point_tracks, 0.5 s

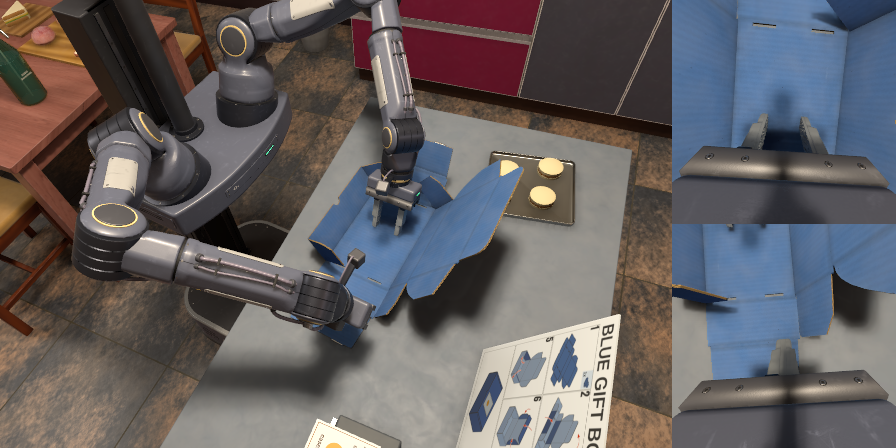R 41 168 957, 33 24 92, 85 35 -39, 0. L 118 3 1107, -8 81 58, -86 -36 37, 45. Base. Camera 1759, -10 -60 -79
0: (335.9, 302.3, 0.847)
1: (351.1, 305.5, 0.961)
2: (359.8, 309.7, 0.953)
10: (394.3, 179.1, 1.037)
11: (373.6, 219.1, 1.119)
12: (399.0, 229.2, 1.095)
base: (0.000, 0.000, 0.000)

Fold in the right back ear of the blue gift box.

0: (374.9, 331.8, 0.827)
1: (387.6, 323.5, 0.942)
2: (396.9, 328.0, 0.934)
10: (394.1, 183.2, 1.048)
11: (373.7, 222.5, 1.130)
12: (398.8, 232.6, 1.106)
